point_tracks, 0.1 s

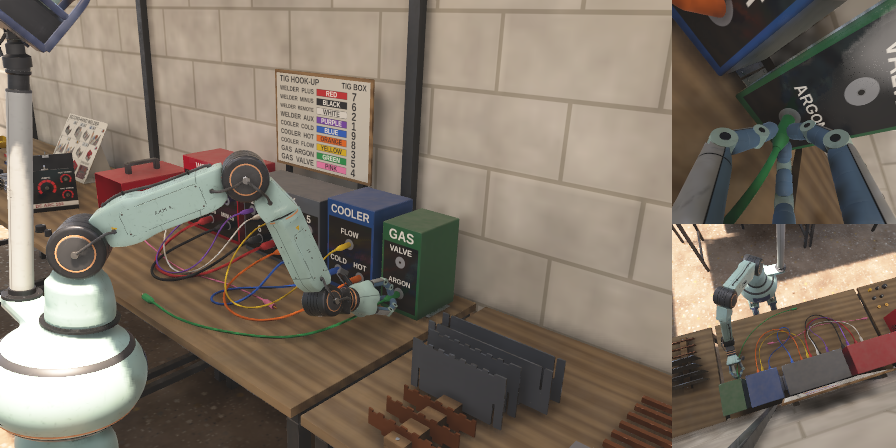R 139 194 1637, 68 5 73, 71 -27 -64, 12, tips 0 -16 145, 11 6 144, -12 7 144. Base. Camera 782, 1 -94 -33
0: (358.1, 298.1, 1.549)
1: (383.1, 297.7, 1.647)
2: (392.4, 295.3, 1.627)
3: (0.000, -0.016, 0.145)
4: (0.011, 0.006, 0.144)
5: (-0.012, 0.007, 0.144)
base: (0.000, 0.000, 0.000)

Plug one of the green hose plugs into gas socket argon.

0: (362.2, 296.9, 1.560)
1: (384.0, 297.5, 1.664)
2: (399.0, 293.6, 1.631)
3: (0.000, 0.015, 0.123)
4: (-0.025, -0.014, 0.109)
5: (0.025, -0.015, 0.110)
